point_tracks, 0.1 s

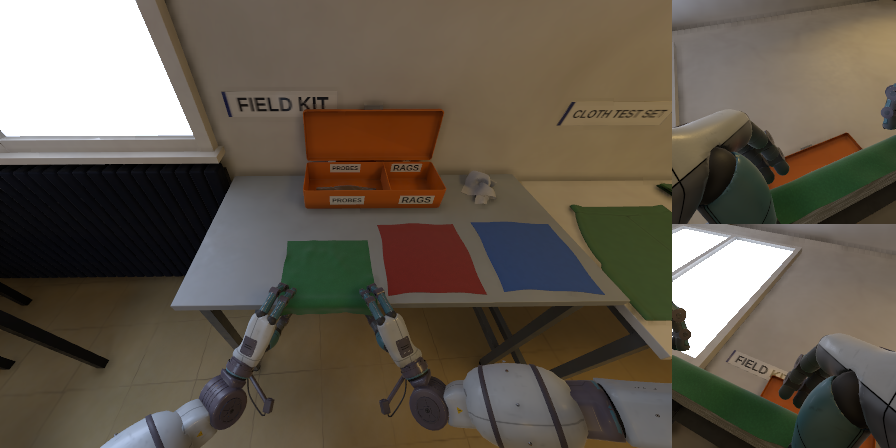R 90 225 675, -40 -37 84, -15 -88 -45, 65, tips 21 15 153, 30 100 155, 6 101 155. L -134 223 676, 41 -38 83, -12 88 46, 65, tips 22 -16 153, 30 -101 155, 6 -101 155. Base. Head 0 45. Camera 1448, 0 -71 -71
0: (393.2, 336.3, 0.574)
1: (368.6, 314.2, 0.694)
2: (366.1, 292.2, 0.656)
3: (0.021, 0.015, 0.153)
4: (0.030, 0.100, 0.155)
5: (0.006, 0.101, 0.155)
10: (258.2, 335.7, 0.576)
11: (286.5, 313.4, 0.695)
12: (287.5, 291.5, 0.656)
13: (0.022, -0.016, 0.153)
14: (0.030, -0.101, 0.155)
15: (0.006, -0.101, 0.155)
base: (0.000, 0.000, 0.000)
head: (0.001, 0.786)

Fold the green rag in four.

0: (393.6, 337.7, 0.568)
1: (368.9, 314.9, 0.687)
2: (366.3, 294.5, 0.653)
3: (0.021, 0.019, 0.153)
4: (0.030, 0.095, 0.155)
5: (0.006, 0.096, 0.155)
10: (257.5, 336.9, 0.569)
11: (286.0, 313.7, 0.687)
12: (287.2, 293.6, 0.653)
13: (0.022, -0.020, 0.153)
14: (0.030, -0.096, 0.155)
15: (0.006, -0.096, 0.155)
